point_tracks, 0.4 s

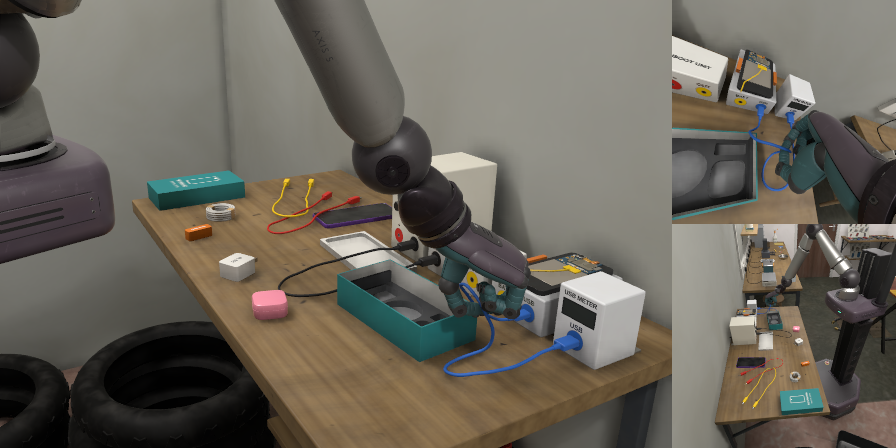R 165 109 715, 0 90 44, 100 -3 7, 0, tips 17 40 106, 19 50 107, 7 43 71, -10 40 63, -21 39 57. Base. Camera 408, 0 -94 -35
0: (491.4, 224.0, 0.662)
1: (471.0, 319.0, 0.714)
2: (488.2, 318.3, 0.716)
3: (0.017, 0.040, 0.106)
4: (0.019, 0.050, 0.107)
5: (0.007, 0.043, 0.071)
6: (-0.010, 0.040, 0.063)
7: (-0.021, 0.039, 0.057)
base: (0.000, 0.000, 0.000)

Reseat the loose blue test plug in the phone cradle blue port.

0: (461.6, 252.9, 0.634)
1: (445.7, 348.2, 0.689)
2: (464.2, 350.5, 0.684)
3: (0.018, 0.048, 0.102)
4: (0.021, 0.043, 0.103)
5: (0.007, 0.043, 0.066)
6: (-0.009, 0.040, 0.059)
7: (-0.021, 0.040, 0.053)
